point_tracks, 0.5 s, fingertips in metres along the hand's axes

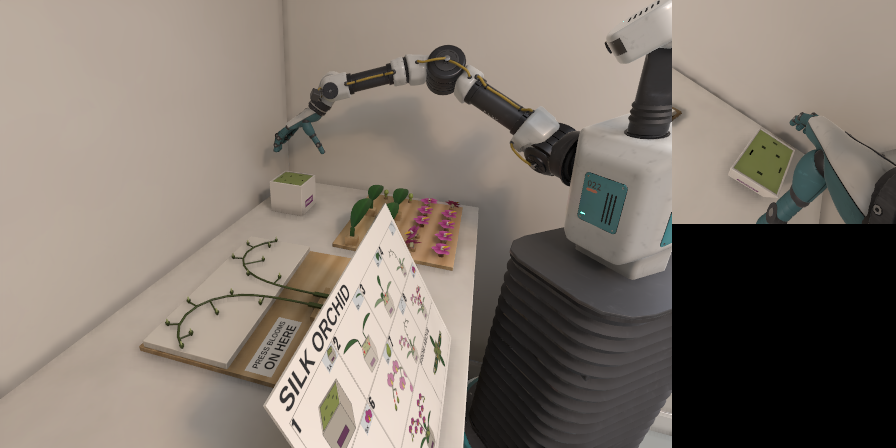R -114 -221 1170, 0 95 31, -96 -9 27, 96, tips 15 -29 113, 21 122 113, 4 123 114, -13 123 111, -28 117 92. Base. Camera 1333, 2 -89 -46
0: (296.9, 111.2, 1.133)
1: (315.8, 152.3, 1.155)
2: (280.8, 150.9, 1.186)
3 thumb: (0.015, -0.029, 0.113)
4 index: (0.021, 0.122, 0.113)
5 middle: (0.004, 0.123, 0.114)
6 ring: (-0.013, 0.123, 0.111)
7 little: (-0.028, 0.117, 0.092)
base: (0.000, 0.000, 0.000)

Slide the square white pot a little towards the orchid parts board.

0: (292.2, 129.8, 1.163)
1: (307.5, 170.8, 1.183)
2: (274.5, 166.2, 1.217)
6 ring: (-0.013, 0.124, 0.111)
7 little: (-0.029, 0.119, 0.090)
